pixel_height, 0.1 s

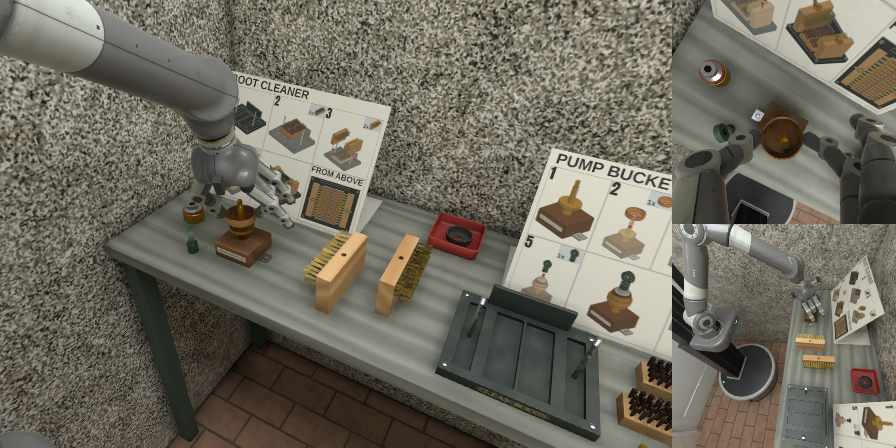R -161 477 670, 7 95 29, 100 -7 0, 53, tips 0 -41 176, 30 94 177, 0 35 178, -30 95 176. Base. Camera 586, 3 60 80, 100 -6 0

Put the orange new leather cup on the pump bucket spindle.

R240213097500500500485t500516496i500500500m500478494r500500499 B500500500
